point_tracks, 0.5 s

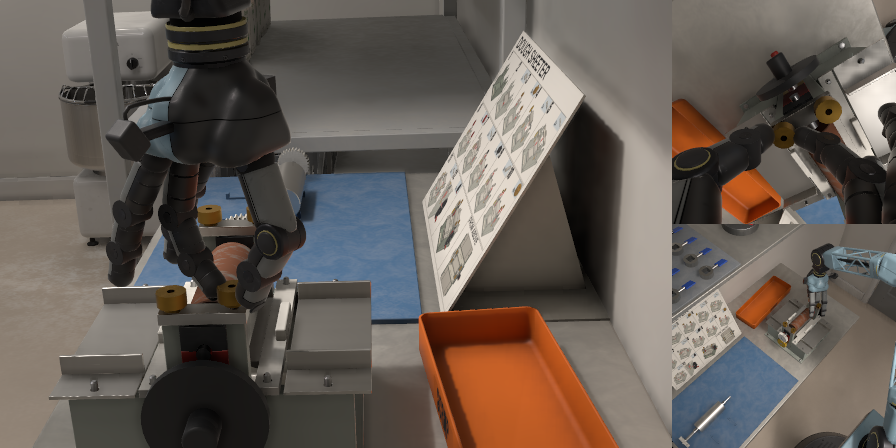R -85 43 777, 5 94 35, -80 -18 58, 17, tips 0 -21 176, 30 97 176, 0 19 178, -30 95 176. Camera 503, -4 -94 -35
0: (215.6, 131.0, 0.735)
1: (246.3, 280.9, 0.766)
2: (212.7, 271.4, 0.787)
3: (0.000, -0.021, 0.176)
4: (0.030, 0.097, 0.176)
5: (0.000, 0.019, 0.178)
6: (-0.030, 0.095, 0.176)

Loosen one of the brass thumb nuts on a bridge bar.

0: (214.7, 127.9, 0.733)
1: (249.3, 277.3, 0.765)
2: (208.0, 269.5, 0.784)
3: (0.000, -0.024, 0.176)
4: (0.030, 0.098, 0.176)
5: (0.000, 0.021, 0.178)
